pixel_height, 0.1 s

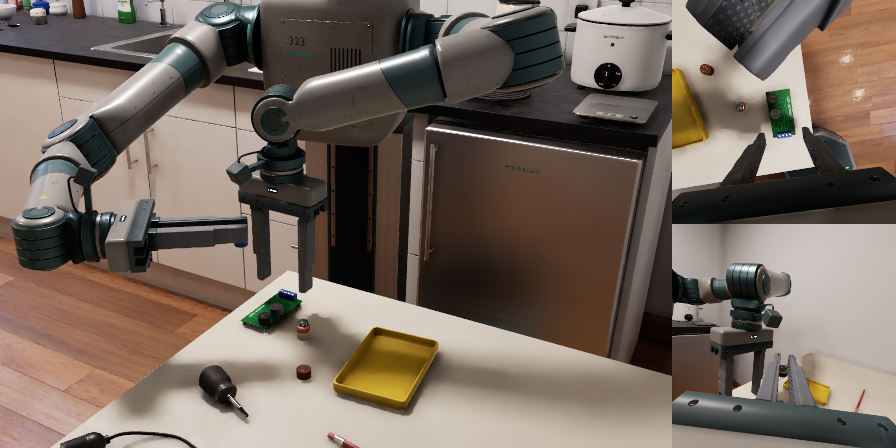R -132 417 906, 99 0 10, 10 3 -99, 14. L -80 539 998, -1 100 0, -86 -1 52, 66. Camera 589, 0 41 91, 100 0 0

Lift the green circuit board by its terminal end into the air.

R239229172497500499486 L283276050
